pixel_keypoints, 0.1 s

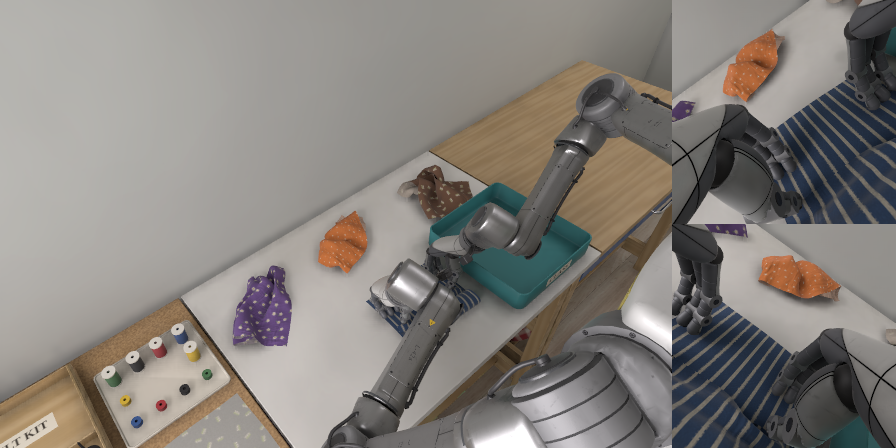R 260 139 1210, 8 83 55, -68 -36 64, 22, tips 15 32 134, 25 69 136, 7 70 135, -11 70 131. L 146 207 1149, 23 74 63, 51 45 -73, 22, tips 15 -32 135, 25 -69 136, 7 -70 135, -12 -70 131. Base. Camera 1783, -5 -71 -70

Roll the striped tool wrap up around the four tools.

R608521493615587492598574496t500501500i500499499m500500500r500500500 L555575494570636493557618497t500500500m499501500r500500500 B500500500
